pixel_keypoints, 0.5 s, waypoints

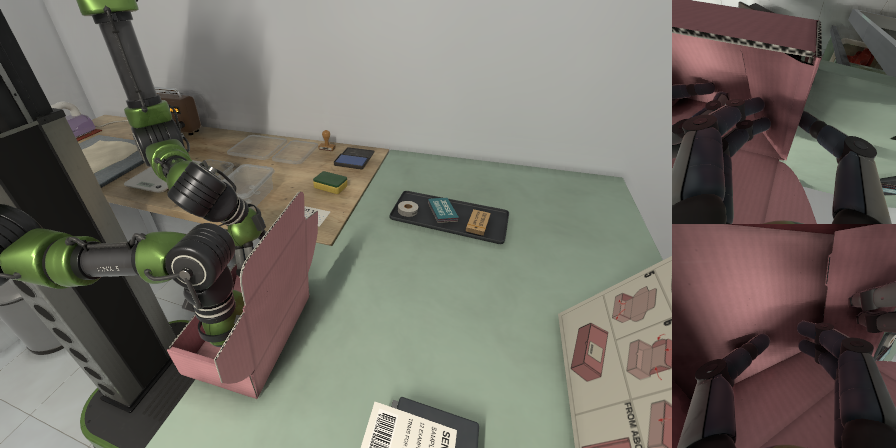R -151 196 682, 24 39 89, 22 -92 34, 31, tips 0 -25 146, 12 23 147, -12 24 147. L -142 106 756, 35 88 32, 32 -44 84, 30, tips 0 22 142, 12 -29 145, -12 -21 144. Base. Camera 588, -4 -80 -59

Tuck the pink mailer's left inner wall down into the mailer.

R388640506416676503424630507t500491502i500500500m500499500 L409522512438584510432595540t500484496i500511499m500511498 B500500500
